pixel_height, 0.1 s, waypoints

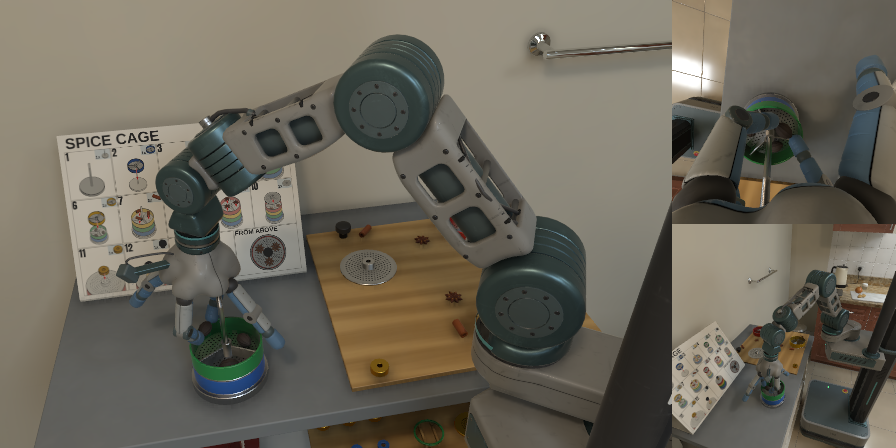R -206 642 681, -9 100 4, 31 -2 95, 26, tips 0 -22 157, 114 0 146, 0 23 157, -118 0 143. Base. Camera 744, -1 56 83, 100 1 0

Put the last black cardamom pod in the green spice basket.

R206329091500500501485t500502500m500496499r500500500 B500500500
